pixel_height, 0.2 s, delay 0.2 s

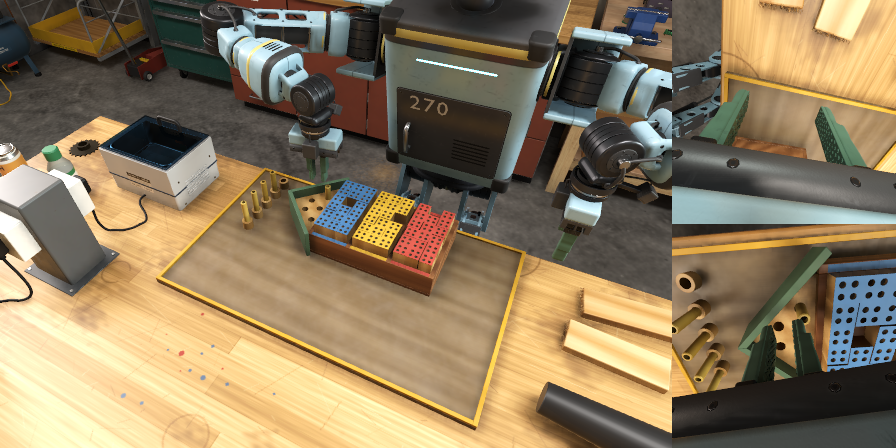R -52 669 837, 1 100 0, 95 -1 -31, 19. L 412 615 568, -1 100 1, -45 0 -89, 70. Base. Camera 800, -1 71 71, 100 2 0

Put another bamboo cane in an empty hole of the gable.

R279164125500500500509 L562238185500500500500 B500500500
